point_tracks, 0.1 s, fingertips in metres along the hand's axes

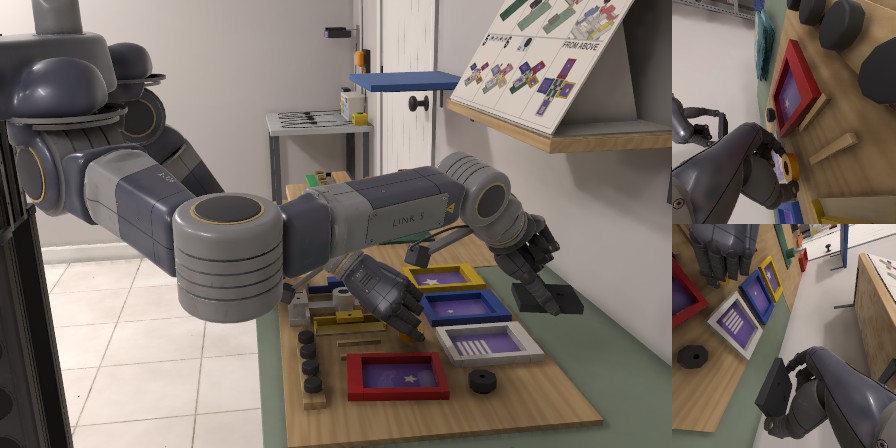R 279 92 876, 62 76 17, 11 -30 95, 45, tips 15 6 124, 16 87 125, 6 45 63, -10 43 56, -22 42 51. L 120 169 1049, 65 59 47, -39 -27 88, 21, tips 15 -21 124, 15 -70 125, 6 -43 71, -10 -40 63, -21 -39 57. Base. Camera 517, -2 -95 -31
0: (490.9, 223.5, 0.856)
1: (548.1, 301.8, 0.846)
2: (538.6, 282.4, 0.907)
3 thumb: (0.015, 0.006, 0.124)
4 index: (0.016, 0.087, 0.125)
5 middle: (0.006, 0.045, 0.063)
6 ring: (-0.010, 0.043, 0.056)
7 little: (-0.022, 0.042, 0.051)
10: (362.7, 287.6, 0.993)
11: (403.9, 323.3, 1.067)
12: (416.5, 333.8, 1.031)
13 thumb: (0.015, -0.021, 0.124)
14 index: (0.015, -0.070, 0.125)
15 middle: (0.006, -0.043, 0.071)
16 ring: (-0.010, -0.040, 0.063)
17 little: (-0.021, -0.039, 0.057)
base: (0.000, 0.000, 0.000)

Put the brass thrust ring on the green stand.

0: (481.8, 214.5, 0.879)
1: (534.9, 291.1, 0.866)
2: (533.8, 277.2, 0.912)
3 thumb: (0.016, 0.027, 0.123)
4 index: (0.017, 0.066, 0.124)
6 ring: (-0.010, 0.044, 0.055)
7 little: (-0.021, 0.042, 0.051)
10: (362.2, 271.0, 0.989)
11: (405.9, 309.9, 1.056)
12: (413.9, 316.5, 1.033)
13 thumb: (0.015, -0.027, 0.123)
14 index: (0.016, -0.065, 0.124)
15 middle: (0.006, -0.043, 0.069)
16 ring: (-0.010, -0.040, 0.061)
17 little: (-0.021, -0.039, 0.055)
